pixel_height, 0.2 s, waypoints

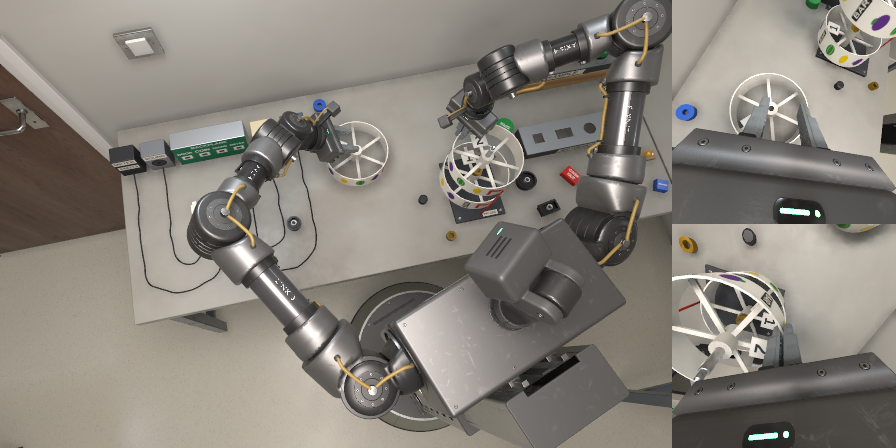R 311 1095 560, 0 100 0, -67 0 74, 2. L 31 1111 546, 66 71 26, 36 0 -93, 39. Base. Camera 1269, 0 96 28, 100 0 0

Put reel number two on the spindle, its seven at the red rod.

R458138144500502499498 L349140159 B500500499
